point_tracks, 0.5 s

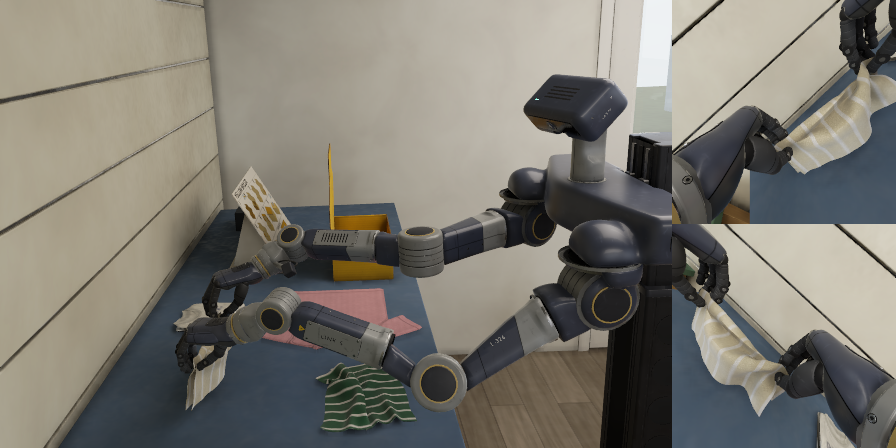R -262 208 1441, -35 93 13, -88 -28 -39, 0, tips 16 40 123, 21 55 126, 4 54 125, -12 50 122, -28 51 109. L -268 273 1266, -36 84 40, 88 45 -17, 1, tips 16 -42 122, 21 -58 125, 4 -58 125, -13 -54 122, -28 -55 109. Base. Camera 728, -4 -96 -29
0: (235.2, 267.0, 1.425)
1: (221.4, 317.5, 1.445)
2: (212.9, 315.5, 1.437)
3: (0.016, 0.040, 0.123)
4: (0.021, 0.055, 0.126)
5: (0.004, 0.054, 0.125)
6: (-0.012, 0.050, 0.122)
7: (-0.028, 0.051, 0.109)
10: (214.7, 314.2, 1.218)
11: (201.9, 365.3, 1.264)
12: (193.0, 360.2, 1.268)
13: (0.016, -0.042, 0.122)
14: (0.021, -0.058, 0.125)
15: (0.004, -0.058, 0.125)
16: (-0.013, -0.054, 0.122)
17: (-0.028, -0.055, 0.109)
base: (0.000, 0.000, 0.000)

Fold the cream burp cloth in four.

0: (253.7, 281.2, 1.434)
1: (239.4, 331.2, 1.453)
2: (231.0, 329.2, 1.445)
3: (0.016, 0.048, 0.120)
4: (0.021, 0.047, 0.123)
5: (0.004, 0.052, 0.123)
6: (-0.012, 0.049, 0.122)
7: (-0.027, 0.052, 0.109)
10: (235.2, 330.7, 1.226)
11: (221.4, 380.7, 1.272)
12: (212.8, 375.7, 1.275)
13: (0.016, -0.047, 0.120)
14: (0.020, -0.053, 0.123)
15: (0.004, -0.056, 0.124)
16: (-0.013, -0.055, 0.122)
17: (-0.028, -0.056, 0.109)
